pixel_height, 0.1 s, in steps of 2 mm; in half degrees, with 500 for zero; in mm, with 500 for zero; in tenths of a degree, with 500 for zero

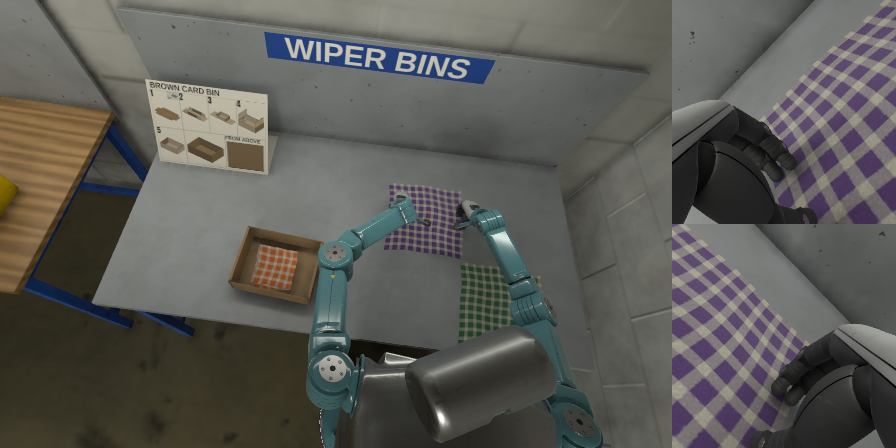R 502 1130 585, 0 100 0, 12 0 99, 37, tips 15 21 125, 21 73 126, 4 73 125. L 275 1130 613, 0 100 0, -12 0 -99, 37, tips 15 -21 124, 21 -73 125, 4 -73 125. Base. Camera 1978, 4 90 44, 100 -5 0

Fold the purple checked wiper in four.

R458221420500500500499t500500500i500500500m500500500 L396213420500500500499t500499500i500500500m500500500 B500500500
